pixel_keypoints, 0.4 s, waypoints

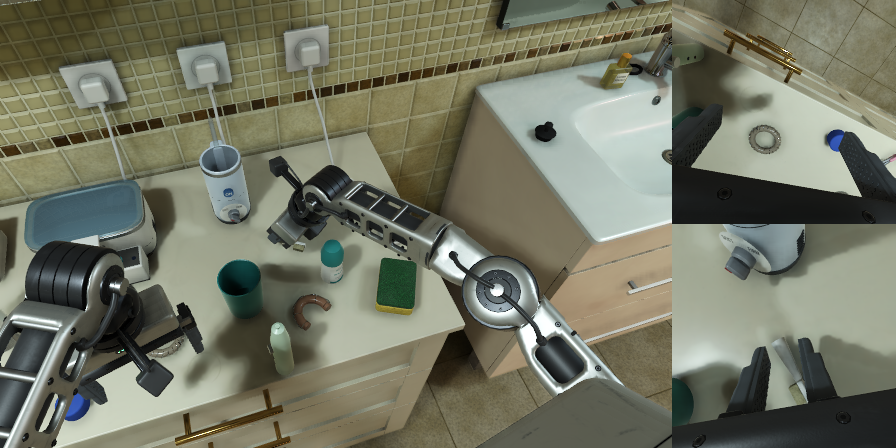R -104 12 897, -44 30 85, 53 -67 52, 28. L -227 173 581, -2 60 80, -85 41 -33, 110. Camera 763, 2 -60 -80

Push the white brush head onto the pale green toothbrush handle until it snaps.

R469487520436530518451505517 L278647500
